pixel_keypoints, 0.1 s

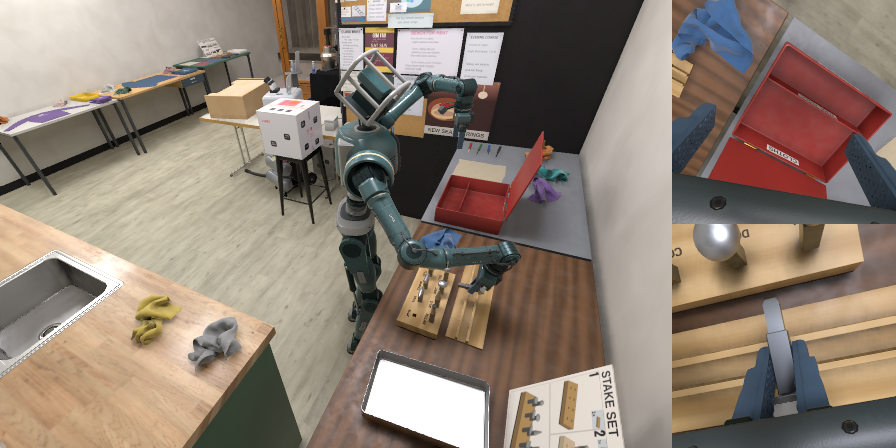R 494 232 1169, -24 67 70, 46 -56 69, 16. L 511 -354 1355, 7 79 61, 14 -61 78, 110. Base. Camera 1005, -7 -79 -61

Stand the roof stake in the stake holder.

R648559486630592490632586481 L625330500
